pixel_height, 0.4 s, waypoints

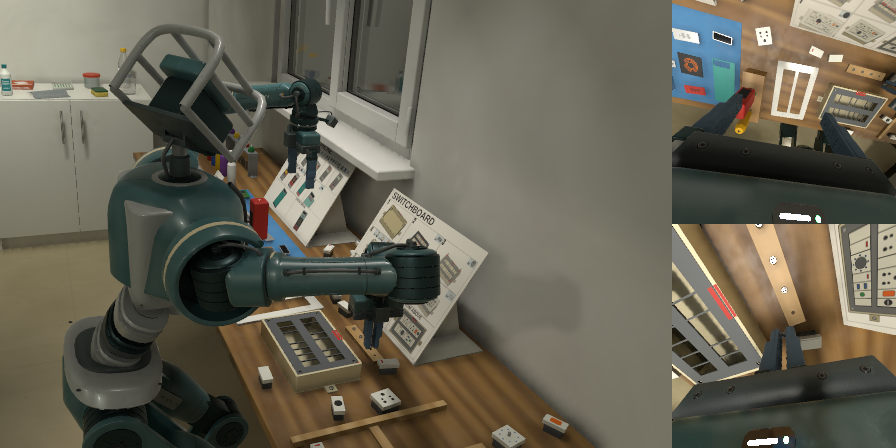R 143 758 1162, 0 100 0, 96 0 26, 8. L -46 493 1479, 1 100 0, 41 0 -91, 110. Base. Camera 814, 3 38 92, 100 -9 0

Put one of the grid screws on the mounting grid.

R357341086500499500492 L300175321 B500500500
